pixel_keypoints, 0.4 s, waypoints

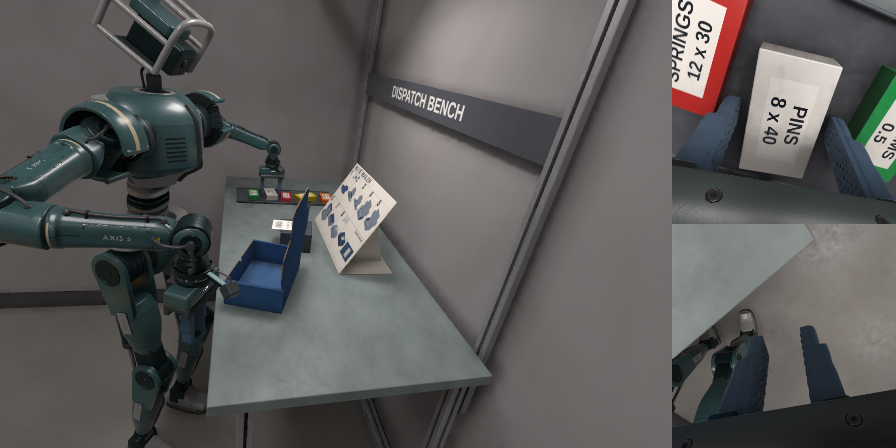R -276 207 706, -16 90 41, -20 38 -90, 26. L -311 -154 1726, -14 90 41, -93 2 -37, 66. Base. Camera 648, 14 -90 -41

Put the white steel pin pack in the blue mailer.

R358580500 L436414500427450501441450499 B500500500
